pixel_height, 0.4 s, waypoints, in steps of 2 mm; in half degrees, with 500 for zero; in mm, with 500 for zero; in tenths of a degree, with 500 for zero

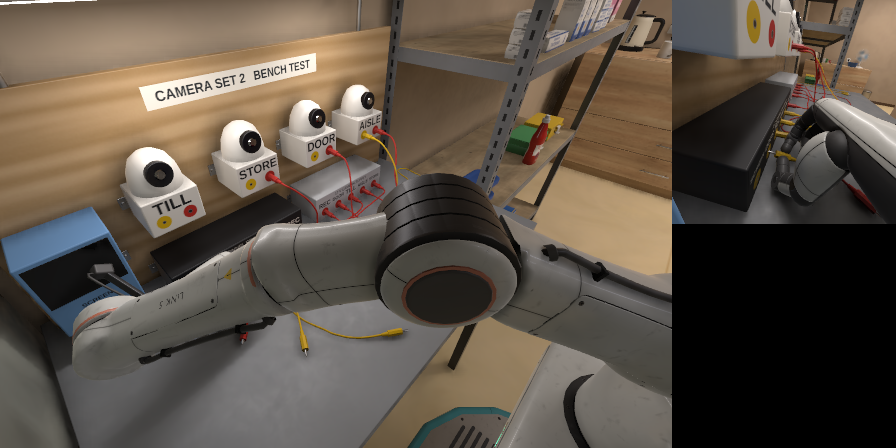R -236 537 458, -15 84 53, 73 -26 63, 0, tips 25 52 154, 26 79 157, 9 64 89, -14 62 79, -31 60 72. Base. Camera 1344, 0 63 78, 100 0 0

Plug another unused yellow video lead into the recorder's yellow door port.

R225283404500500500500t503520489i504479487m500500500r500500500l501500500 B500500500
